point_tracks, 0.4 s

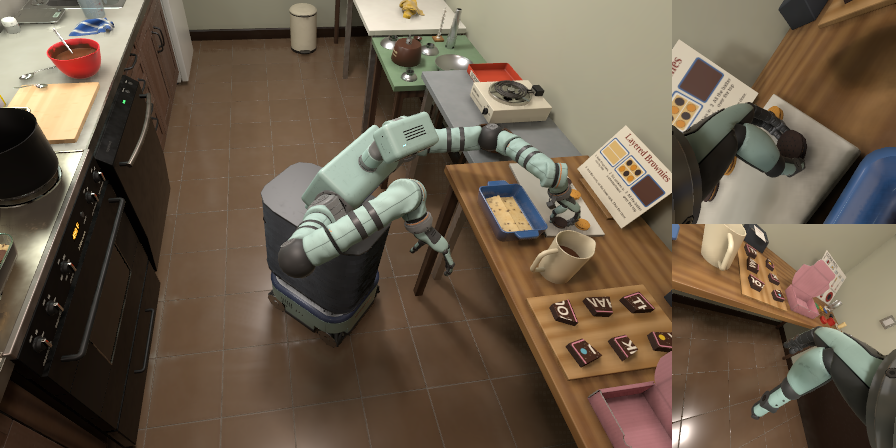R 237 90 1024, -4 66 75, 81 46 -36, 81, tips 13 -10 103, 18 89 104, 3 90 105. L 741 -8 1346, -4 66 75, -99 -14 7, 39, tips 12 -14 104, 18 -65 105, 4 -66 105. Base. Camera 1858, 4 -66 -75
0: (440.8, 227.8, 0.934)
1: (411.8, 249.1, 1.043)
2: (447.6, 269.0, 1.006)
3: (0.013, -0.010, 0.103)
4: (0.018, 0.089, 0.104)
5: (0.003, 0.090, 0.105)
10: (577.4, 194.8, 1.256)
11: (550.5, 219.5, 1.348)
12: (568.8, 222.0, 1.344)
13: (0.012, -0.014, 0.104)
14: (0.018, -0.065, 0.105)
15: (0.004, -0.066, 0.105)
base: (0.000, 0.000, 0.000)

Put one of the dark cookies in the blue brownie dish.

0: (440.8, 227.8, 0.934)
1: (411.9, 249.1, 1.043)
2: (447.7, 269.0, 1.006)
10: (575.8, 180.2, 1.230)
11: (550.8, 206.4, 1.323)
12: (564.9, 209.0, 1.318)
13: (0.013, -0.020, 0.104)
14: (0.017, -0.060, 0.105)
15: (0.004, -0.064, 0.104)
